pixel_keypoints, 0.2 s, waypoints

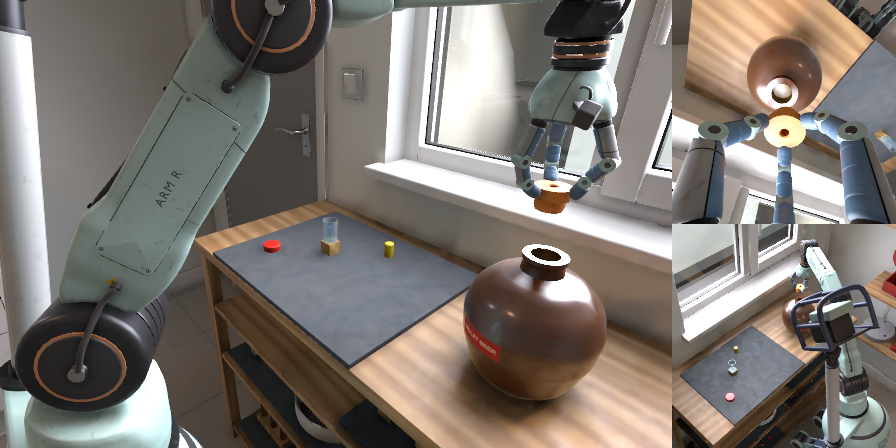R 295 -53 529, 8 88 48, -65 -31 69, 40, tips 0 -27 146, 25 15 146, -24 15 145. Base. Camera 497, 0 -91 -42

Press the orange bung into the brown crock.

R745328487744471497708458479t500525488i468483481m530482482 B500501500
